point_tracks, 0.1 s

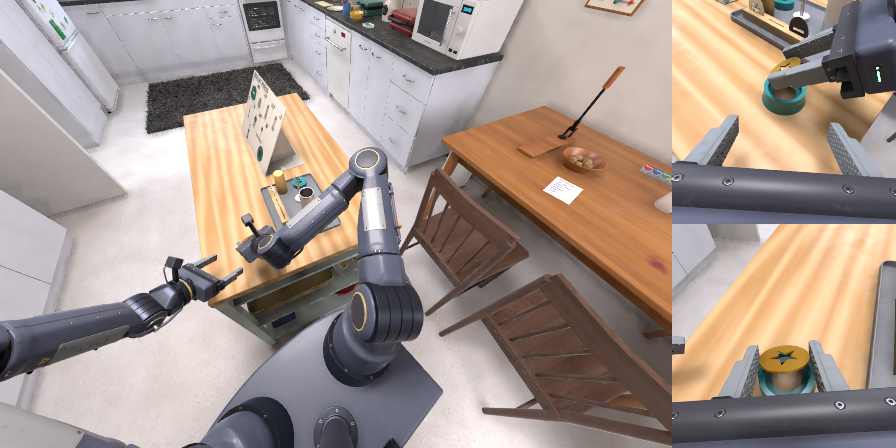R -286 48 727, -62 -9 78, 65 -62 45, 49. L -329 122 668, 36 -31 88, 91 34 -25, 90. Base. Camera 680, 0 -59 -81
0: (260.3, 243.7, 0.634)
1: (238.1, 244.9, 0.712)
2: (255.6, 231.1, 0.743)
10: (186.7, 286.4, 0.562)
11: (239.4, 271.3, 0.654)
12: (210.5, 257.0, 0.681)
base: (0.000, 0.000, 0.000)

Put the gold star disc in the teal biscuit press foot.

0: (261.1, 245.1, 0.640)
1: (240.0, 245.0, 0.719)
2: (254.9, 233.3, 0.746)
10: (186.7, 286.4, 0.562)
11: (239.3, 271.3, 0.654)
12: (210.4, 257.0, 0.681)
